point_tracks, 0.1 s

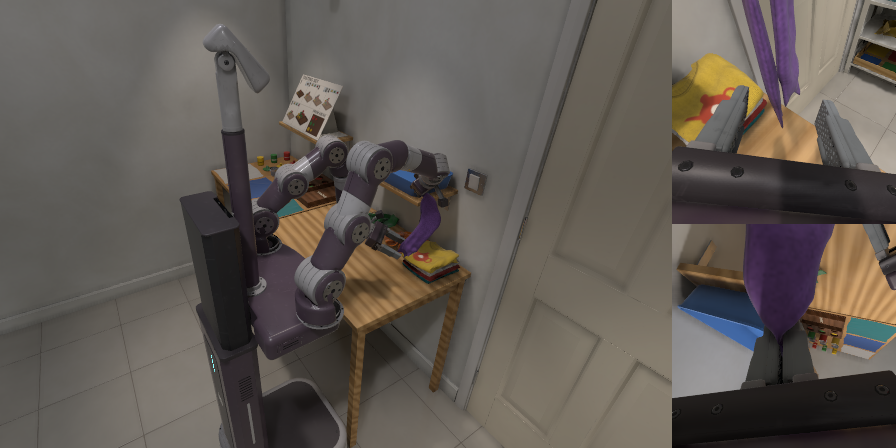R 293 -112 1283, 2 23 97, -81 58 -12, 7. L 234 89 1375, 87 49 3, -35 67 -66, 65. Base. Camera 951, 2 -86 -50
0: (427.7, 178.6, 1.167)
1: (423.1, 188.3, 1.285)
2: (416.9, 192.8, 1.282)
10: (370.1, 231.3, 1.372)
11: (395.5, 255.6, 1.347)
12: (401.1, 239.2, 1.403)
base: (0.000, 0.000, 0.000)

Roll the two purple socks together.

0: (427.6, 178.5, 1.167)
1: (423.0, 188.3, 1.285)
2: (416.9, 192.7, 1.282)
10: (370.7, 231.8, 1.371)
11: (396.2, 256.0, 1.347)
12: (401.7, 239.5, 1.403)
